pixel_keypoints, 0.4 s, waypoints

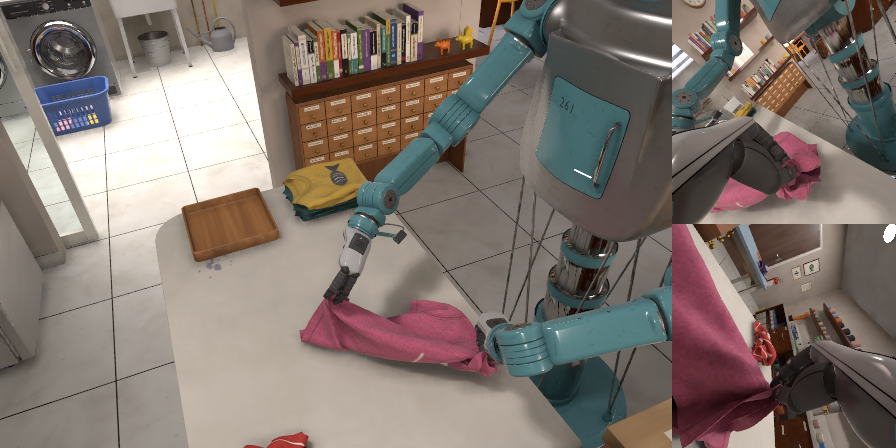R -5 144 1060, -48 81 35, -13 33 -94, 0, tips 17 46 122, 25 54 125, 4 51 123. L 293 244 986, 6 69 72, 12 71 -69, 0, tips 15 -41 123, 16 -57 125, 4 -55 124. Base. Camera 899, -7 -79 -61

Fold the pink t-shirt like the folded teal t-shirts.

R527554503498619503496625503t501522489i495484492m500494497 L666674504657731503656717503t503476489i504519492m501507496 B500500500
